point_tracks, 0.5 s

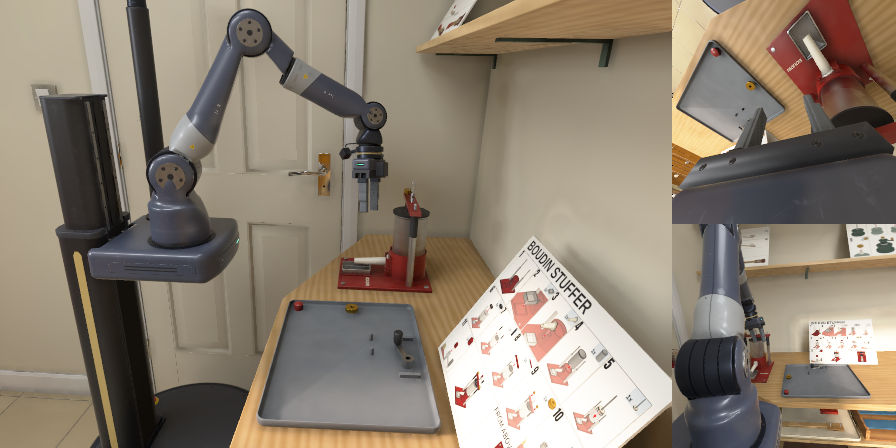R 85 -44 1108, 0 99 13, 46 -11 88, 56. Base. Camera 546, 2 -94 -33
0: (368.6, 158.3, 1.093)
1: (362.3, 206.9, 1.075)
2: (373.8, 204.6, 1.142)
base: (0.000, 0.000, 0.000)

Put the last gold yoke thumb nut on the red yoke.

0: (357.1, 184.8, 1.078)
1: (366.8, 233.5, 1.049)
2: (348.7, 232.6, 1.112)
